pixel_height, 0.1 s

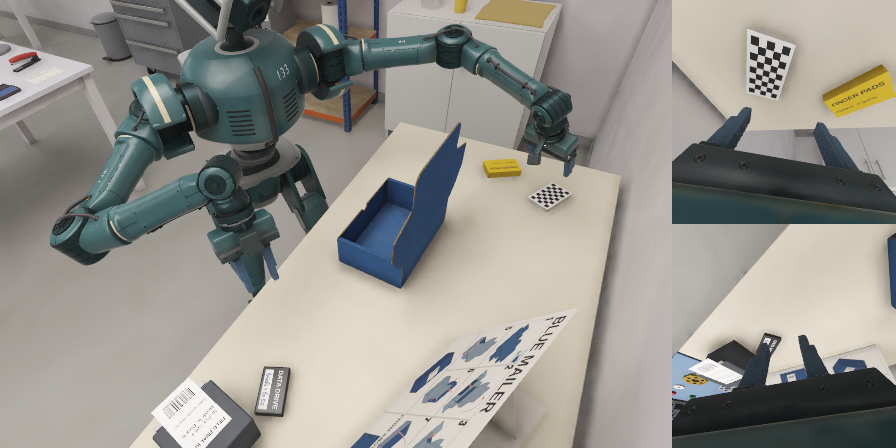R -177 617 477, 18 94 -29, 84 0 54, 40. L 500 677 859, 34 90 26, -60 -1 80, 87. Base. Camera 762, -4 71 70, 100 6 0

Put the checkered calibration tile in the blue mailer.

R260278146500500500500 L549161086499500500500 B506501477
